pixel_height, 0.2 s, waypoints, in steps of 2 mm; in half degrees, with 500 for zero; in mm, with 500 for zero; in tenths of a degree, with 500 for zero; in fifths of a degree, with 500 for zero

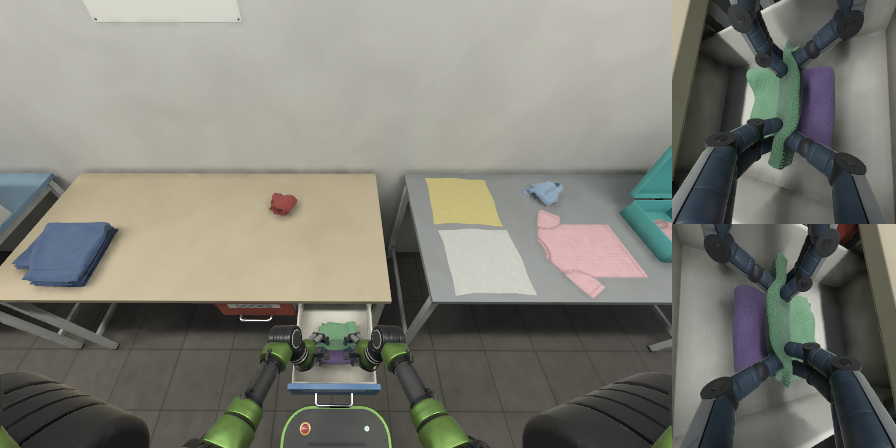R 45 1018 263, -45 78 44, 0 -49 87, 2, tips 0 -9 142, 12 9 145, -12 11 145. L -42 1018 262, 45 78 43, 0 49 -87, 1, tips 0 8 141, 12 -10 144, -12 -12 145. Base. Head 0 52. Camera 1746, 0 78 62, 100 0 0

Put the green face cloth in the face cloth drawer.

R348350355495500500498t500520489i500483492m500481491 L323350355495500500499t500482489i500518491m500520490 B500500500 E501500
